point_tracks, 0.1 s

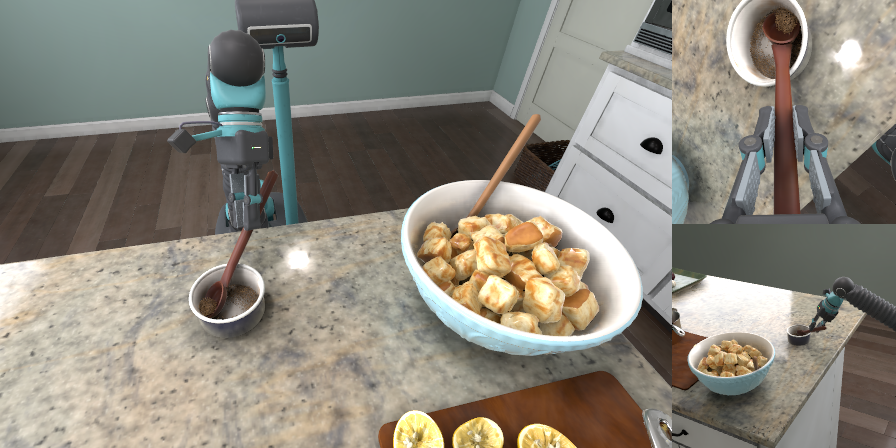R -141 -8 575, 1 98 21, -73 -13 67, 16. Camera 1401, 2 -74 -67
0: (240.9, 139.6, 0.550)
1: (252.4, 219.2, 0.563)
2: (239.4, 216.3, 0.587)

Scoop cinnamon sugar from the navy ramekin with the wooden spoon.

0: (259.5, 139.7, 0.563)
1: (256.8, 217.4, 0.573)
2: (248.7, 215.3, 0.585)
